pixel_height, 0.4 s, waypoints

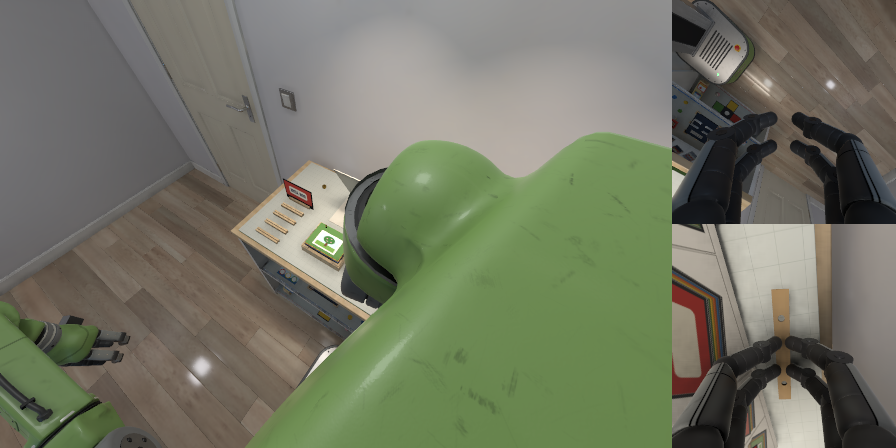R 295 785 652, 0 100 -1, 65 1 76, 2, tips 19 -9 146, 18 9 146, -18 9 146, -18 -12 147. L -532 605 62, 0 100 0, -99 0 -12, 15, tips 19 16 146, 18 -15 146, -18 -16 147, -18 16 147. Base. Head -54 54. Camera 813, 0 81 58, 100 0 0

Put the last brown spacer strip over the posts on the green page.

R396186169507494490498t500505498i500492497m500491497r500510496 L109350208t500500500i500500500m500500500r500500500 B500500500
